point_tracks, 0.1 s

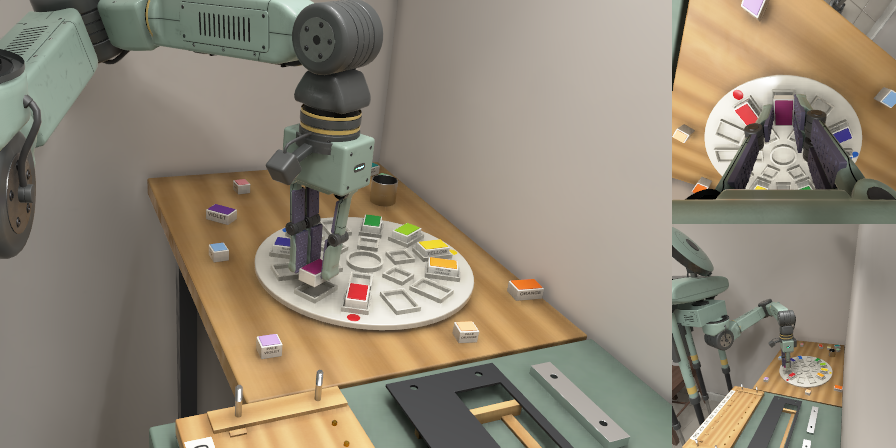R -20 38 808, -9 90 42, -79 -32 52, 23. Camera 438, 8 -90 -43
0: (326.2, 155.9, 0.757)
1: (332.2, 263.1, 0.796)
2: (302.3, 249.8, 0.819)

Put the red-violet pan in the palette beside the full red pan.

0: (326.3, 164.1, 0.761)
1: (330.3, 269.6, 0.801)
2: (304.3, 257.9, 0.821)
